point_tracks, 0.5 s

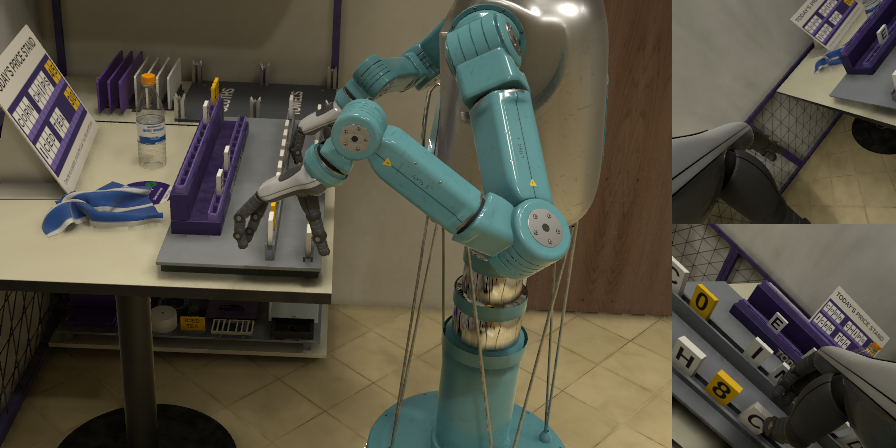R -47 -122 1861, -10 89 45, -99 -10 -3, 23, tips 15 28 124, 24 66 126, 7 66 126. L -76 27 1319, -4 89 45, 97 14 -18, 96, tips 15 12 123, 21 -106 124, 4 -106 125. Base. Camera 1599, 4 -89 -45
0: (317.5, 109.1, 1.807)
1: (322.7, 165.1, 1.861)
2: (301.7, 163.0, 1.860)
3: (0.015, 0.028, 0.124)
4: (0.024, 0.066, 0.126)
5: (0.007, 0.066, 0.126)
10: (284.7, 166.0, 1.265)
11: (321.9, 247.1, 1.309)
12: (245.3, 236.0, 1.329)
13: (0.015, 0.012, 0.123)
14: (0.021, -0.106, 0.124)
15: (0.004, -0.106, 0.125)
base: (0.000, 0.000, 0.000)

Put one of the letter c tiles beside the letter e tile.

0: (317.7, 118.6, 1.813)
1: (320.9, 173.8, 1.868)
2: (304.3, 172.2, 1.867)
3: (0.015, 0.033, 0.124)
4: (0.024, 0.060, 0.126)
5: (0.007, 0.060, 0.126)
10: (284.5, 165.9, 1.265)
11: (321.7, 247.0, 1.309)
12: (245.1, 235.9, 1.330)
